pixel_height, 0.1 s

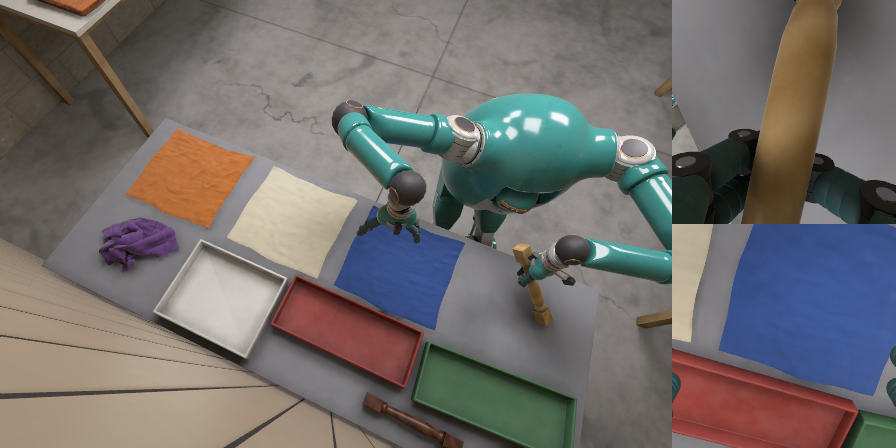R 158 842 358, 0 100 0, 100 0 -6, 126, tips 0 -75 146, 12 74 147, -12 74 147. L 590 1016 296, 0 100 0, -68 1 -73, 0, tips 0 3 142, 12 -4 144, -12 -3 144. Base. Camera 1116, 2 91 42, 100 -2 0

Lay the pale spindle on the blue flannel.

L522275100t500492496i500506497m500506497 B499498498
